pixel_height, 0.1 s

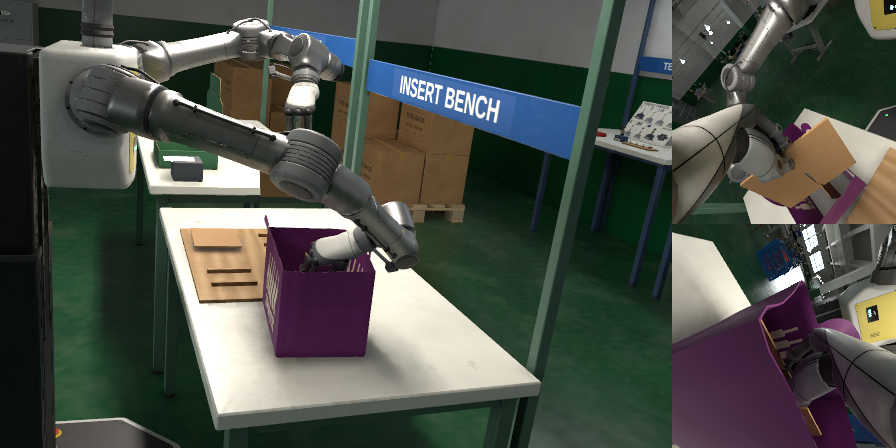R 11 561 1375, -27 86 44, -94 -14 -31, 0, tips 17 42 134, 26 58 135, 7 57 135, -11 47 60. L -65 281 1496, 9 100 1, 7 -1 100, 0, tips 17 -42 134, 26 -58 135, 7 -57 135, -11 -47 60. Base. Camera 689, 3 29 96, 99 -10 0

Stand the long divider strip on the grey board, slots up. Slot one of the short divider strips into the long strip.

R315281128t493518493i499493498m499493496r500499500 L310150410490483505500t499481492i498506498m499507497r500501500 B500500500
